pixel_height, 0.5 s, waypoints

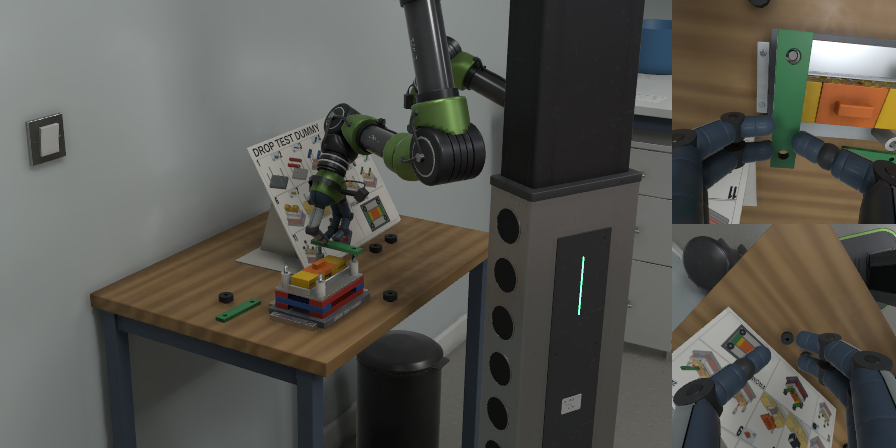R 193 636 2275, -1 100 0, 38 0 -92, 22, tips 0 -20 146, 12 19 146, -12 19 147. L -17 735 1947, -1 100 2, -54 1 -84, 12, tips 0 14 129, 12 -15 131, -12 -15 131. Base. Camera 848, 0 34 94, 100 0 0

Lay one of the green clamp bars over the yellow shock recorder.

R421150211500500500501t500500500i500500499m500500500 L327248099500500500488t500486491i500512494m500513493 B501500499
